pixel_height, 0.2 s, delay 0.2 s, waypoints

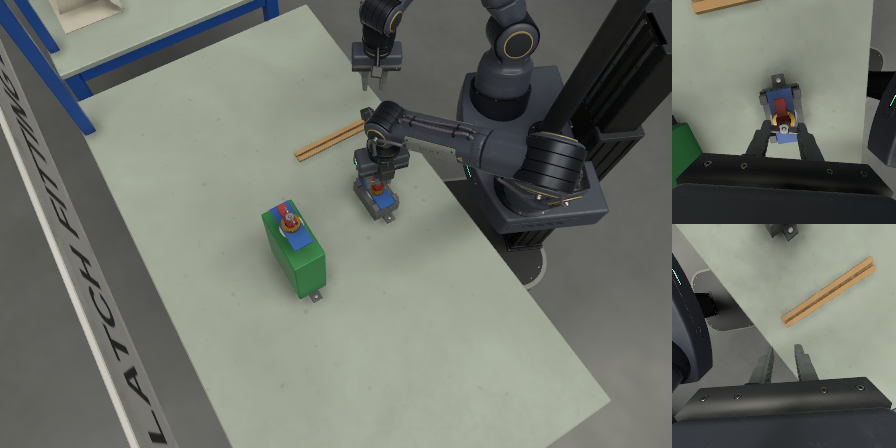R 97 1022 831, 0 100 0, -100 0 -2, 29. L 104 1064 591, 1 100 0, 96 -1 27, 37. Base. Camera 1158, 1 91 41, 100 -1 0

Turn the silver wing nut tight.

R372083136500499500500 L377179094500511501512 B500500500
